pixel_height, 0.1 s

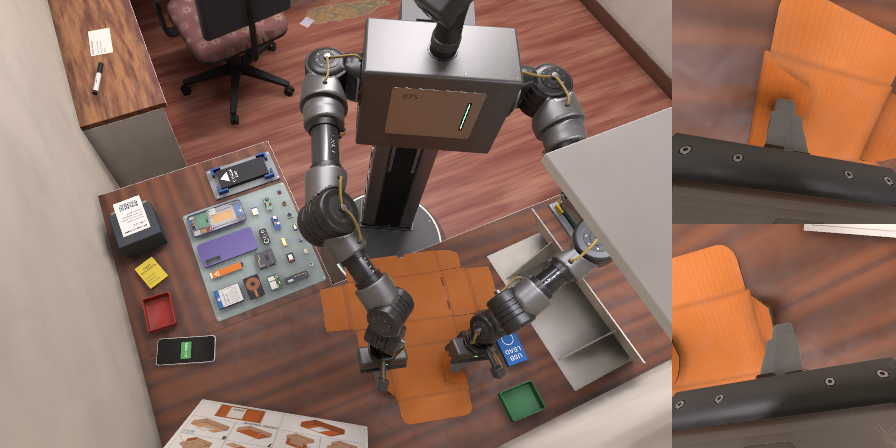R 148 1292 242, 3 97 -25, -99 -1 -15, 0. L 352 1334 270, -21 94 -28, -95 -26 -16, 0. Base. Camera 1352, 3 89 46, 100 -3 0

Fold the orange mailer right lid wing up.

R389373057501499496501 L454367012501500500501
